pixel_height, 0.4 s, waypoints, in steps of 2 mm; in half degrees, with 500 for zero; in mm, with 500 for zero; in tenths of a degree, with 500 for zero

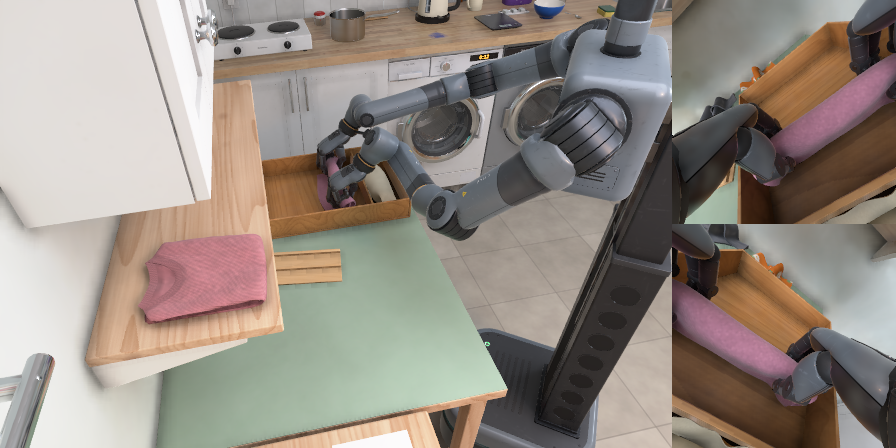R -52 834 1264, 0 100 -4, -98 -1 -18, 7, tips 18 34 123, 25 59 125, 6 57 124, -14 43 56. L -20 834 1101, -1 100 4, 98 0 19, 10, tips 17 -32 123, 25 -59 124, 6 -58 124, -14 -43 57. Base. Camera 1699, -3 64 77, 100 5 0

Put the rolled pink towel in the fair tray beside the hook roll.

R333171429501500498493t500512496i499493497m500494497r500500500 L344202429501500498490t501489497i500504499m500506497r500501500 B500500500
